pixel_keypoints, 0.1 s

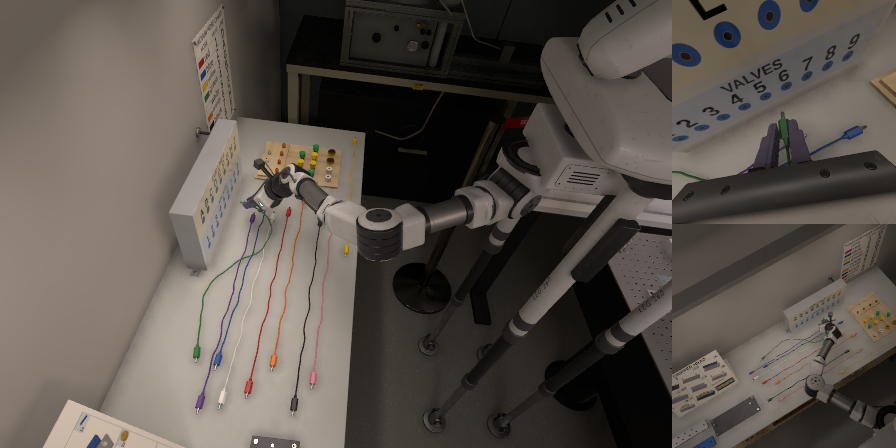R -269 -66 1216, -71 26 65, 35 -67 65, 15. Base. Camera 1760, 9 -67 -74

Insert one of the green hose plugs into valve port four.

R436452492410478488413471481 B500500500
